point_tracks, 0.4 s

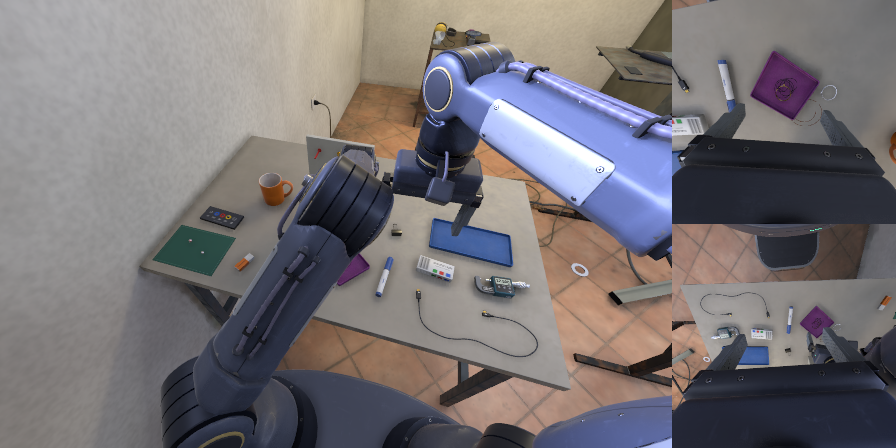R 138 -5 465, 0 65 76, -98 -17 14, 110. L 32 22 772, -6 72 69, -86 -39 33, 110. Camera 740, 0 -64 -77
0: (438.3, 161.8, 0.373)
1: (458.4, 226.9, 0.456)
2: (379.0, 214.0, 0.474)
10: (351.1, 196.8, 0.689)
11: (326.7, 221.7, 0.793)
12: (367.8, 240.4, 0.750)

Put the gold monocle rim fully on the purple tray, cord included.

0: (438.1, 161.9, 0.373)
1: (458.3, 226.8, 0.456)
2: (378.9, 213.9, 0.474)
10: (351.5, 195.9, 0.687)
11: (326.8, 221.0, 0.790)
12: (368.1, 239.7, 0.748)
